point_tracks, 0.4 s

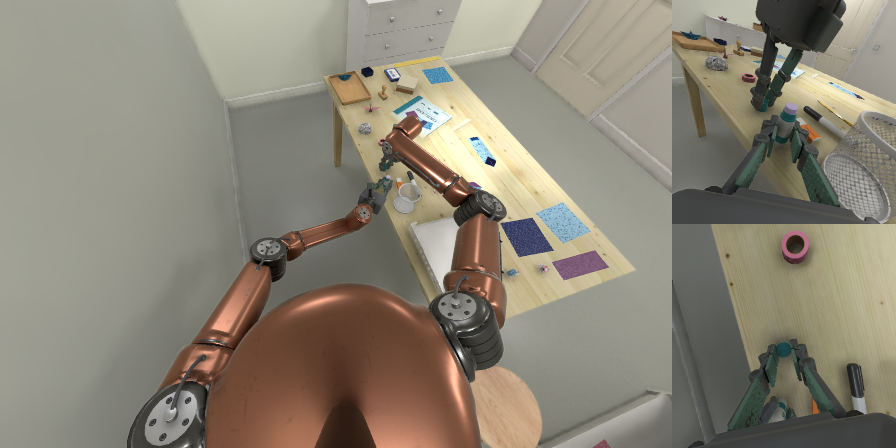R 226 -268 1032, -7 21 97, 96 -26 13, 22. L 221 -181 984, 52 -60 62, 84 48 -24, 21. Camera 1576, 0 -44 -90
0: (392.7, 151.3, 0.915)
1: (379.9, 166.0, 1.029)
2: (388.4, 163.8, 1.034)
10: (374.0, 196.1, 0.911)
11: (389.3, 183.9, 0.980)
12: (381.1, 179.8, 0.989)

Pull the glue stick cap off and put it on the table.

0: (392.6, 151.2, 0.916)
1: (377.2, 166.8, 1.029)
2: (391.1, 163.3, 1.038)
10: (374.0, 196.1, 0.911)
11: (392.0, 185.2, 0.977)
12: (378.4, 178.6, 0.993)
